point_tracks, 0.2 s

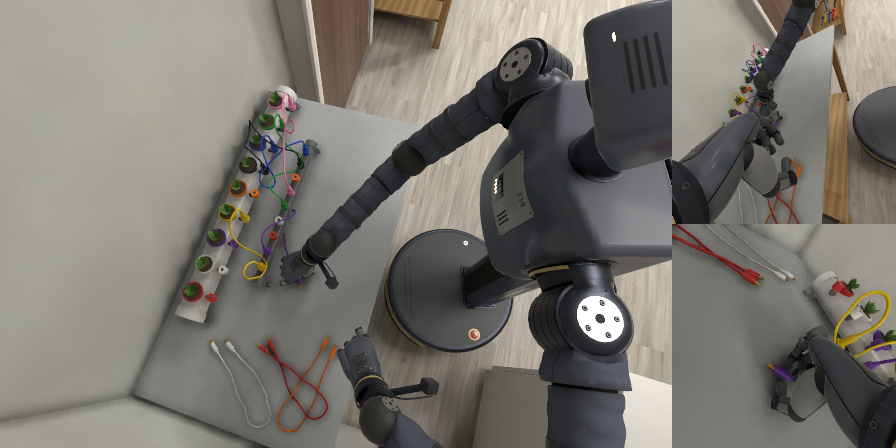R -112 165 1125, 6 33 94, -93 37 -8, 11, tips 18 29 106, 18 65 108, 6 44 74, -10 40 66, -21 39 59. L 66 292 833, 6 33 94, 32 89 -33, 10, tips 18 -29 107, 18 -65 108, 6 -43 74, -10 -41 66, -21 -39 60. Base. Camera 1106, -5 -33 -94
0: (291.8, 268.8, 1.012)
1: (303.1, 275.2, 1.127)
2: (293.5, 279.1, 1.124)
3: (0.018, 0.029, 0.106)
4: (0.018, 0.065, 0.108)
5: (0.006, 0.044, 0.074)
6: (-0.010, 0.040, 0.066)
7: (-0.021, 0.039, 0.059)
10: (365.4, 352.7, 0.720)
11: (366.6, 359.4, 0.828)
12: (361.9, 345.9, 0.838)
13: (0.018, -0.029, 0.107)
14: (0.018, -0.065, 0.108)
15: (0.006, -0.043, 0.074)
16: (-0.010, -0.041, 0.066)
17: (-0.021, -0.039, 0.060)
base: (0.000, 0.000, 0.000)

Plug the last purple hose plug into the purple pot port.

0: (291.9, 268.9, 1.013)
1: (302.6, 275.5, 1.127)
2: (294.2, 279.0, 1.125)
3: (0.018, 0.033, 0.106)
4: (0.018, 0.061, 0.108)
10: (365.4, 352.6, 0.720)
11: (366.6, 359.3, 0.828)
12: (361.9, 345.9, 0.838)
15: (0.006, -0.044, 0.073)
17: (-0.021, -0.040, 0.059)
base: (0.000, 0.000, -0.001)
